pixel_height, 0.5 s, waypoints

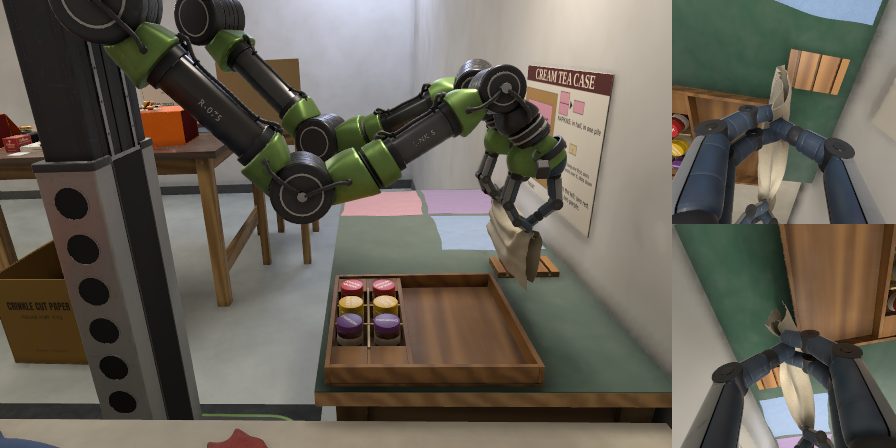R 319 297 743, 0 100 -1, -99 0 17, 0, tips 0 2 139, 12 5 142, -12 5 142. L 331 296 910, 0 100 0, 100 0 1, 0, tips 0 -5 137, 12 -14 143, -12 -8 140. Base. Camera 487, -2 35 93, 100 5 0

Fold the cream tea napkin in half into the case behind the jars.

R529223189500500500500t500510494i500487492m500486492 L503194190500500500500t500494497i500514494m500513492 B530395496
